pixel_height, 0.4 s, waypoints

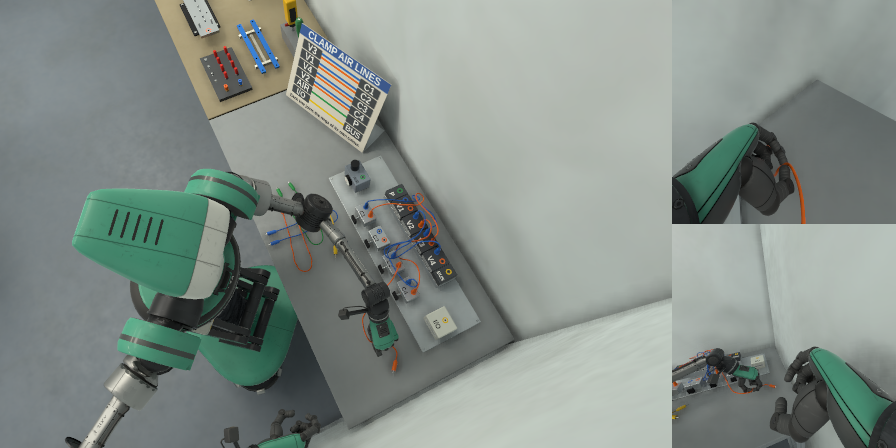R -77 1104 -39, 25 71 66, 97 -19 -17, 13, tips 17 27 107, 17 67 108, 6 43 74, -10 41 66, -22 39 60. L 122 1380 149, -8 100 -4, -36 1 93, 0, tips 18 -38 106, 20 -52 108, 7 -45 63, -10 -43 56, -22 -42 51. Base. Camera 1425, 0 93 37, 100 0 0

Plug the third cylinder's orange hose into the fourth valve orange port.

R301411321500500500501t500500500i500500500m500500500r500500500l500500500 L371330019500500500500t501488494i501511493m500500500r500500500l500500500 B500500500
